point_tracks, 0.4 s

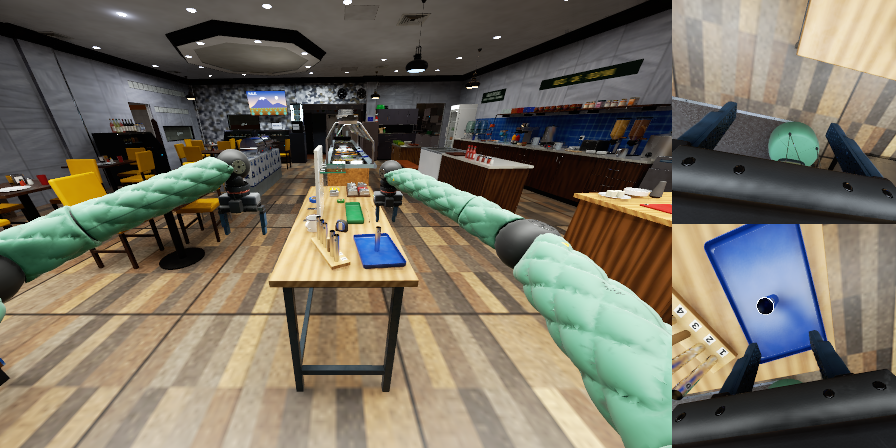R 215 -22 976, 1 87 49, 100 -1 -2, 60. L -293 21 728, 1 91 40, 100 0 -1, 110. Camera 567, -1 -91 -41
0: (387.2, 192.1, 0.917)
1: (375.2, 218.0, 0.977)
2: (393.6, 217.9, 0.976)
10: (238.2, 193.9, 0.680)
11: (264.9, 229.5, 0.727)
12: (225.1, 229.6, 0.729)

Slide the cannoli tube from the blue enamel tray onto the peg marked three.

0: (380.7, 194.2, 0.965)
1: (369.5, 218.5, 1.027)
2: (387.0, 218.4, 1.026)
10: (238.1, 193.8, 0.679)
11: (264.9, 229.5, 0.727)
12: (225.1, 229.6, 0.729)
